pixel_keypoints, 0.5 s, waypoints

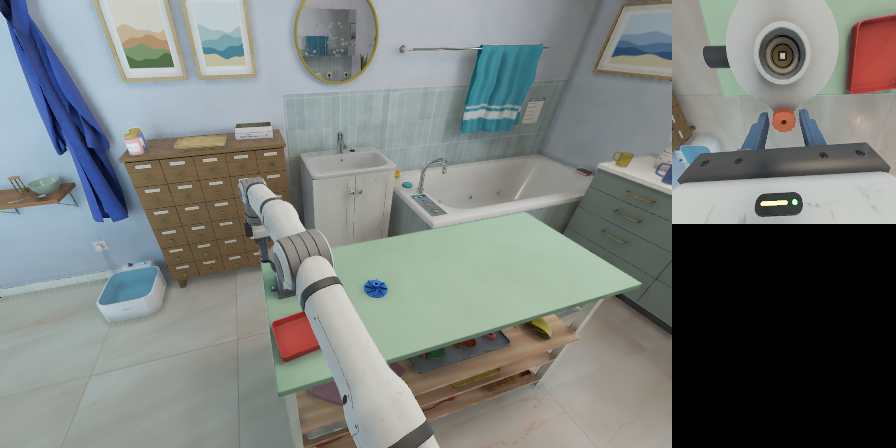R -237 90 948, 0 83 55, 36 52 -78, 42. Camera 1598, 0 -83 -55

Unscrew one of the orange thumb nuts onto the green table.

R422494501435533495420546506
